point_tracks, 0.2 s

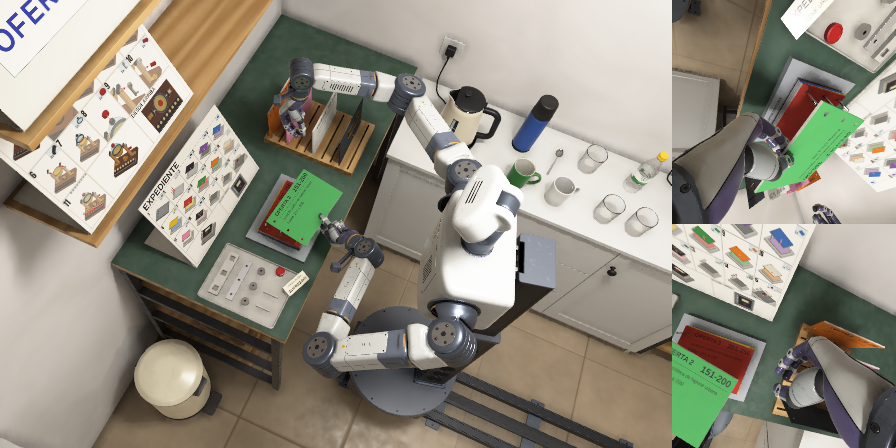R -114 -286 1780, 35 76 55, -72 -17 68, 10, tips 15 34 125, 23 59 125, 6 59 125, -10 39 64, -22 39 59. L -44 -18 1766, -60 -77 23, 11 -37 -92, 0, tips 16 -40 124, 22 -55 125, 6 -53 125, -10 -43 56, -22 -42 50. Camera 1703, 10 -45 -89
0: (283.3, 98.3, 1.713)
1: (301.7, 132.2, 1.770)
2: (295.3, 131.6, 1.790)
3: (0.015, 0.034, 0.125)
4: (0.023, 0.059, 0.125)
5: (0.006, 0.059, 0.125)
6: (-0.010, 0.039, 0.064)
7: (-0.022, 0.039, 0.059)
10: (344.0, 247.2, 1.738)
11: (321.1, 216.0, 1.757)
12: (320.5, 218.4, 1.776)
13: (0.016, -0.040, 0.124)
14: (0.022, -0.055, 0.125)
15: (0.006, -0.053, 0.125)
16: (-0.010, -0.043, 0.056)
17: (-0.022, -0.042, 0.050)

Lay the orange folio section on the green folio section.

0: (282.5, 85.6, 1.732)
1: (297.5, 118.3, 1.807)
2: (290.4, 116.8, 1.823)
3: (0.015, 0.035, 0.125)
4: (0.023, 0.059, 0.126)
6: (-0.010, 0.040, 0.065)
7: (-0.021, 0.039, 0.059)
10: (340.6, 236.1, 1.758)
11: (313.6, 209.8, 1.783)
12: (313.6, 212.7, 1.801)
13: (0.019, -0.079, 0.100)
14: (0.019, -0.032, 0.113)
15: (0.004, -0.033, 0.112)
16: (-0.010, -0.043, 0.055)
17: (-0.021, -0.041, 0.051)
